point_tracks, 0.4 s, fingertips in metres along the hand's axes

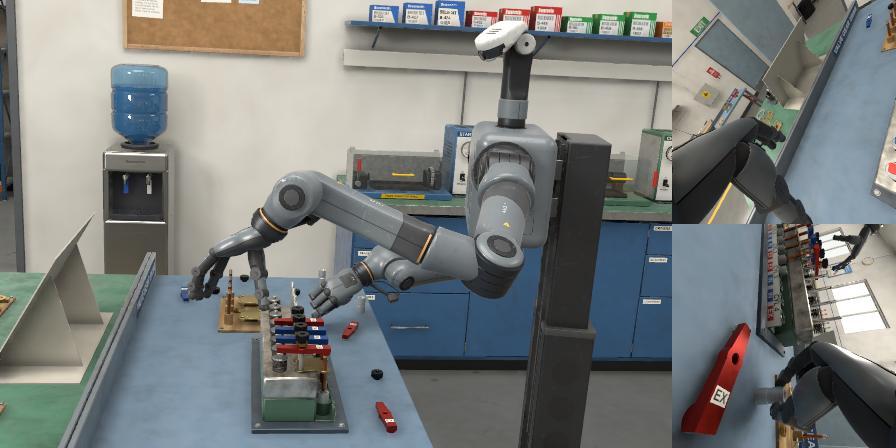R -48 224 1997, -67 63 38, -52 -3 -86, 8, tips 16 27 123, 25 60 125, 6 44 73, -13 40 66. L -178 127 1383, -12 99 8, 92 14 -36, 96, tips 17 13 122, 29 -106 123, 6 -107 125, -18 -107 121. Base. Camera 719, 5 -97 -23
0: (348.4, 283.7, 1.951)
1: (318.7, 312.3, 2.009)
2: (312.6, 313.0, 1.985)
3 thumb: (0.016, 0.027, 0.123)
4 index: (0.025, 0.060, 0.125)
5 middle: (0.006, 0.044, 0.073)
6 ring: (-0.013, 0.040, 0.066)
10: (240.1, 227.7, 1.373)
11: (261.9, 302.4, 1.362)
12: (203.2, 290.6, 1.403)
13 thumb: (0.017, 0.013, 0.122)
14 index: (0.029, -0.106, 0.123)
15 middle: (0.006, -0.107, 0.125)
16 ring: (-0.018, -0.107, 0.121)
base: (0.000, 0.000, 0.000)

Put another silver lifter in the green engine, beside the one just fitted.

0: (349.3, 272.3, 1.942)
1: (318.5, 301.4, 1.996)
2: (314.2, 301.9, 1.979)
3 thumb: (0.017, 0.038, 0.121)
4 index: (0.024, 0.051, 0.122)
5 middle: (0.006, 0.044, 0.069)
6 ring: (-0.013, 0.040, 0.062)
